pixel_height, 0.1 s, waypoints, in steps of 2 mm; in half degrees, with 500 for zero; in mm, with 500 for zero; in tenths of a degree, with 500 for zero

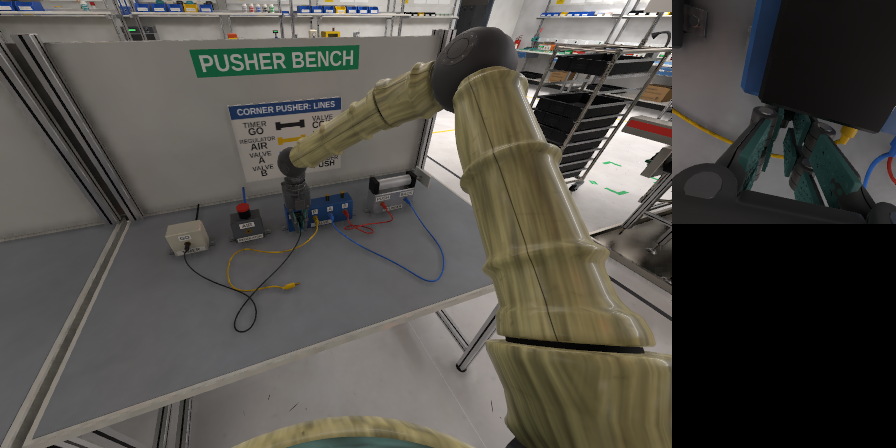R -125 551 684, 0 100 0, 94 0 33, 12. Base. Camera 1427, 0 63 78, 100 0 0

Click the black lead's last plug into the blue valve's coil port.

R299223438500500500519 B500500500
